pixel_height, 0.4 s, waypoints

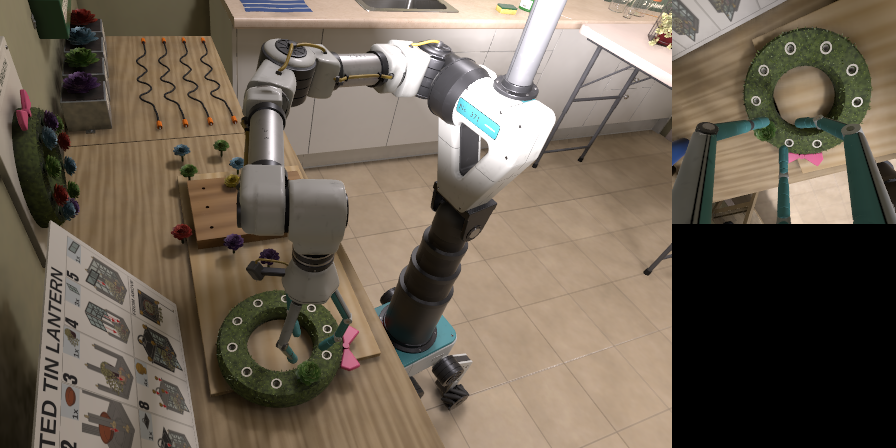R 44 682 419, 4 100 -7, 51 4 86, 46, tips 0 -32 199, 23 12 199, -26 14 199. Camera 772, 10 68 72, 99 -14 0

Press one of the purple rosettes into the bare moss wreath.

R277265091508559501509t500498500i506505501m497503501
